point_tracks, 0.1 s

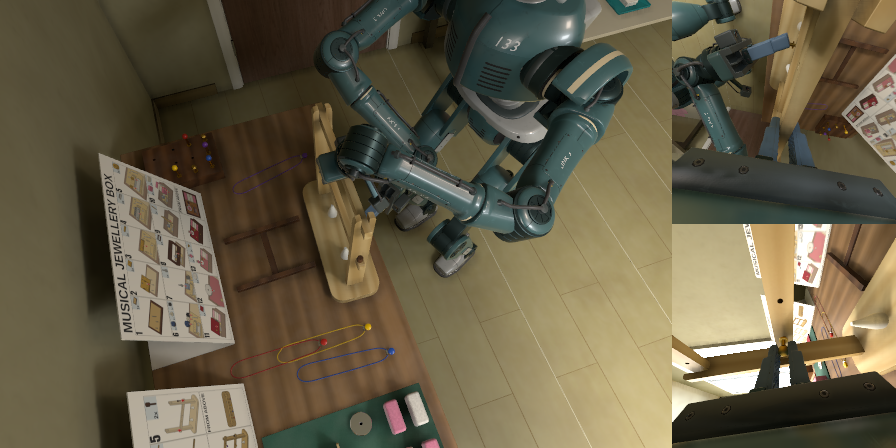R 57 -2 1029, -67 70 -26, -4 32 95, 13. L 14 -104 907, -13 3 99, -95 28 -13, 14. Base. Camera 1097, -2 -44 -90
0: (395.4, 185.2, 1.061)
1: (361.5, 219.7, 1.013)
2: (360.1, 224.5, 1.045)
10: (352.3, 158.8, 0.788)
11: (333.8, 171.4, 0.905)
12: (350.2, 166.8, 0.909)
base: (0.000, 0.000, 0.000)

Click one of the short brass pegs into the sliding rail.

0: (401.3, 183.5, 1.062)
1: (367.8, 219.1, 1.021)
2: (366.8, 222.1, 1.041)
10: (351.1, 164.4, 0.801)
11: (336.9, 175.8, 0.919)
12: (346.7, 172.9, 0.922)
base: (0.000, 0.000, 0.001)
